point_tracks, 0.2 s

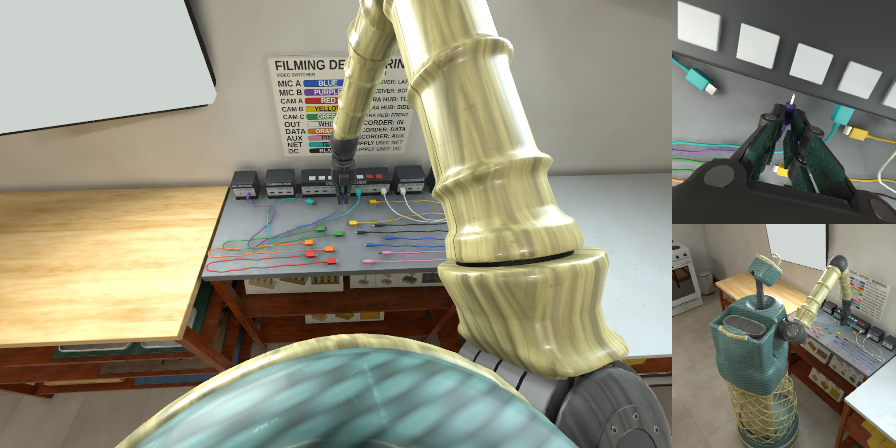R 24 -101 956, 0 65 76, 100 -3 3, 11. Base. Head -24 49. Camera 702, 0 -66 -75
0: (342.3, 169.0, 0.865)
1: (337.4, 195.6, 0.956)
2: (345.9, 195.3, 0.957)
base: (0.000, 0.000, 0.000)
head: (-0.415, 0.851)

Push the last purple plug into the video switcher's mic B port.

0: (342.0, 168.4, 0.868)
1: (338.7, 195.0, 0.958)
2: (344.1, 194.8, 0.959)
